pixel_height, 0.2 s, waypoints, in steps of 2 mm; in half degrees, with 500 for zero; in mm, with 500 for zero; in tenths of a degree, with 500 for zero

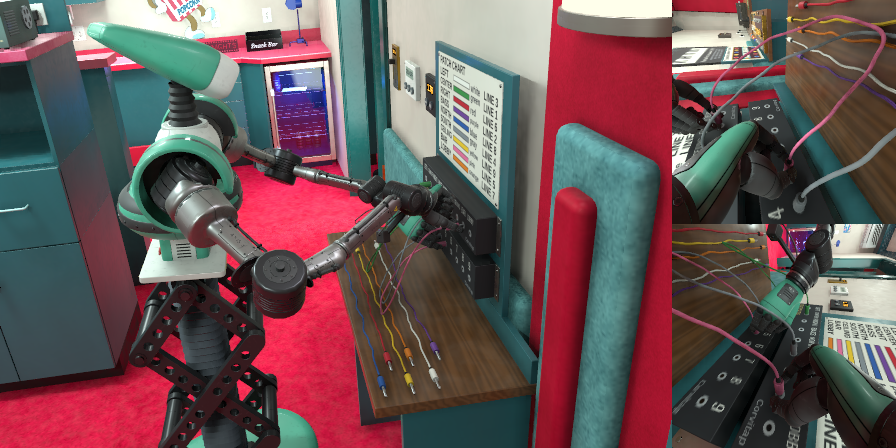R 230 591 1248, 79 61 10, -13 0 99, 10, tips 17 29 124, 16 64 125, 6 44 72, -10 40 64, -22 39 58. L 210 706 1383, 79 60 10, -13 0 99, 1, tips 18 -35 124, 17 -57 125, 6 -45 63, -10 -43 56, -22 -42 51. Base. Camera 1638, -3 41 91, 100 8 0

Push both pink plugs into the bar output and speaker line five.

R454224522500500501504t497499501i499502501m500500502r500500502l500500500 L437243465500500500499t504474489i504524488m500501501r500501500l501500500 B500500500
